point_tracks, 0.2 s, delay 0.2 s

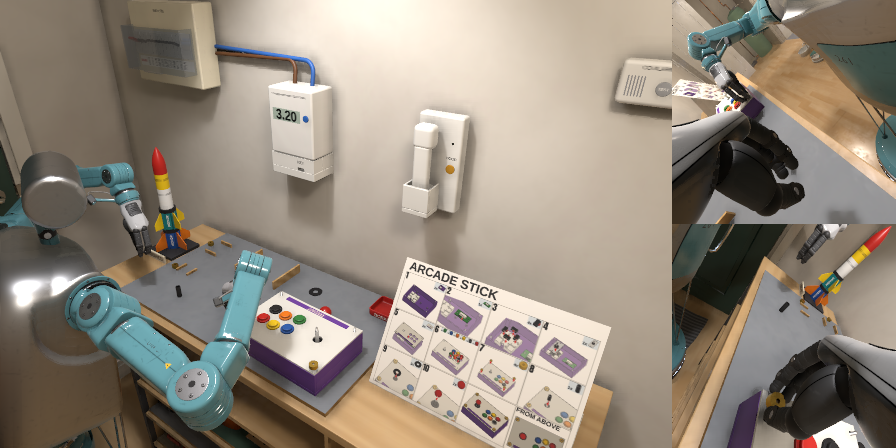R -239 232 1176, 2 89 46, -53 -38 76, 13, tips 15 32 124, 24 61 125, 6 61 125. L -559 73 1384, 1 89 46, -69 -33 65, 15, tips 15 -32 124, 24 -62 125, 6 -61 125. Base. Camera 842, -1 -89 -46
0: (231.3, 276.9, 1.121)
1: (239.6, 321.8, 1.164)
2: (234.4, 314.5, 1.189)
3: (0.015, 0.032, 0.124)
4: (0.024, 0.061, 0.125)
5: (0.006, 0.061, 0.125)
10: (131.3, 210.9, 1.329)
11: (137.4, 246.3, 1.395)
12: (142.5, 250.7, 1.373)
13: (0.015, -0.032, 0.124)
14: (0.024, -0.062, 0.125)
15: (0.006, -0.061, 0.125)
base: (0.000, 0.000, 0.000)

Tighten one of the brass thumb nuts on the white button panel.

0: (231.4, 276.8, 1.122)
1: (235.7, 322.1, 1.163)
2: (237.6, 313.7, 1.191)
3: (0.015, 0.032, 0.123)
5: (0.006, 0.062, 0.124)
10: (131.4, 210.9, 1.329)
11: (137.4, 246.3, 1.396)
12: (142.6, 250.7, 1.373)
14: (0.024, -0.061, 0.126)
